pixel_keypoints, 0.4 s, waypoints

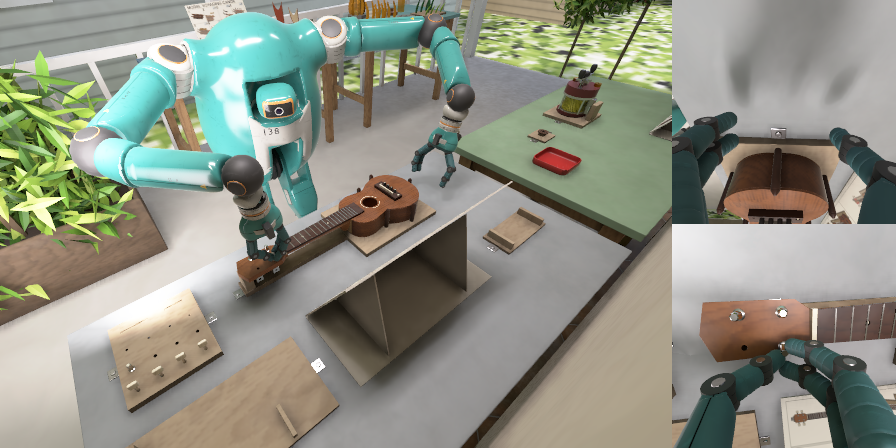R -144 69 745, 8 66 75, 79 -50 35, 0, tips 0 -7 145, 12 9 147, -12 2 144. L 294 -155 1018, -21 81 54, 58 55 -60, 89, tips 0 54 145, 12 -53 147, -12 -53 147. Base. Camera 646, -3 -73 -68

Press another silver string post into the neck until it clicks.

R423492505433548503440541503t500512494i500484493m500495497 L607370500605436502580415497t500499501i500500500m500500500 B500500500
